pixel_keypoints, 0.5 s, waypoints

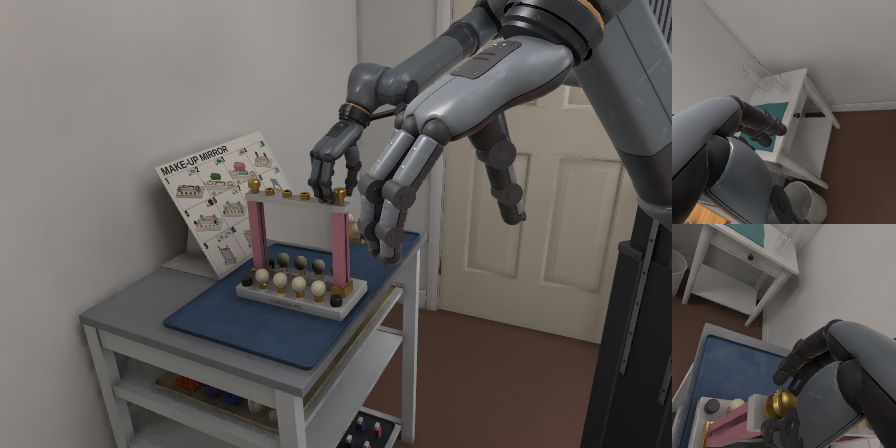R 5 -62 961, 5 92 39, -78 28 -56, 32, tips 17 23 123, 26 72 125, 6 71 125, -13 40 67. L 85 -3 383, 4 92 38, 96 -14 24, 96, tips 17 13 122, 29 -106 123, 6 -107 125, -18 -107 121. Camera 1346, -4 -92 -38

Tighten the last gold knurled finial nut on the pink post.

R498360502503445511498457492t500500500i500500500m500499500 L615251500672478500537509500
